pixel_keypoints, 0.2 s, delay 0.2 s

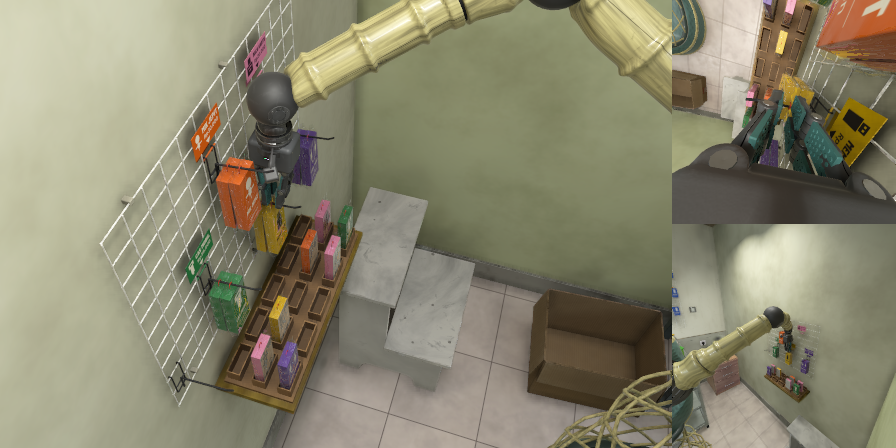R -115 -61 1216, -5 62 79, -95 -28 15, 14. Base. Camera 1301, 0 -63 -78

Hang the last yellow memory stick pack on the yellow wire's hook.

R454388473461459476443451476 B500500500
